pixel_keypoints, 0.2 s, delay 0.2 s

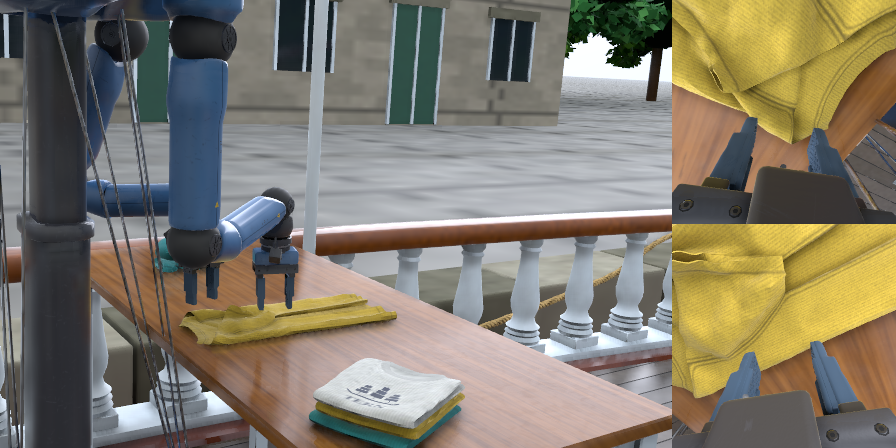R -136 175 1834, -3 98 22, 97 -3 25, 52. L -306 164 1883, -3 98 20, -63 14 -76, 52. Base. Camera 612, 6 -98 -20

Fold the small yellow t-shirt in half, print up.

R414549479399630477428626482 L362532501351613505375605498 B500500500
